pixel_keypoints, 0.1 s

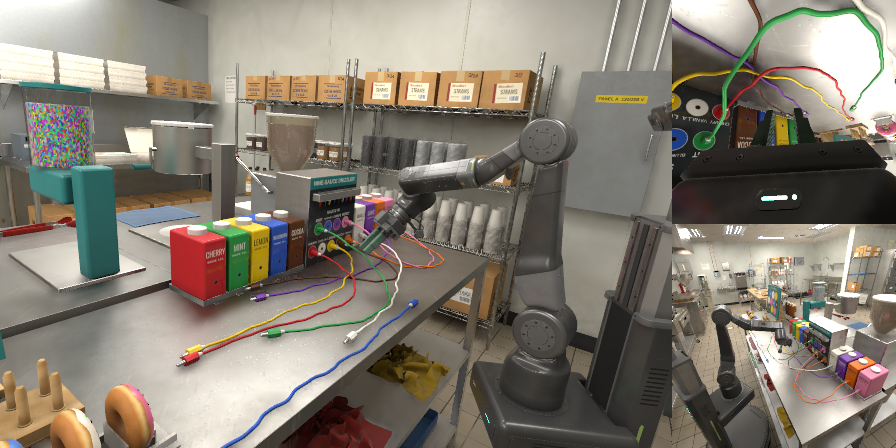R 89 70 1166, -71 70 2, 23 26 -94, 27. Base. Camera 471, 7 -97 -25

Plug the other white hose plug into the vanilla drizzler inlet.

R556503461524544449531553449 B500500500
